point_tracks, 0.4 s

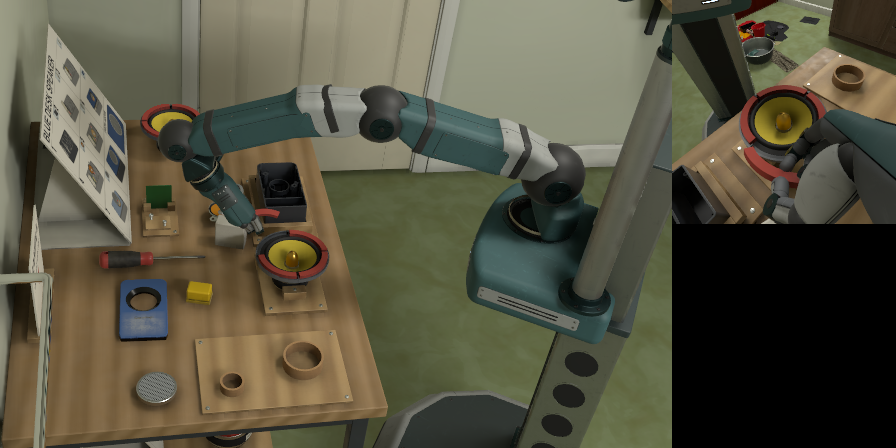R -159 -15 1830, 24 23 94, 48 82 -32, 1, tips 18 35 106, 19 58 107, 7 44 69. Base. Camera 1278, 10 -76 -64
0: (231.2, 199.9, 1.717)
1: (249.9, 211.0, 1.834)
2: (254.8, 219.9, 1.827)
3: (0.018, 0.035, 0.106)
4: (0.019, 0.058, 0.107)
5: (0.007, 0.044, 0.069)
base: (0.000, 0.000, 0.000)

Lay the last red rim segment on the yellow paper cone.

0: (247.0, 211.5, 1.709)
1: (262.0, 231.6, 1.822)
2: (270.5, 236.3, 1.815)
3: (0.018, 0.037, 0.105)
4: (0.019, 0.055, 0.106)
5: (0.007, 0.044, 0.068)
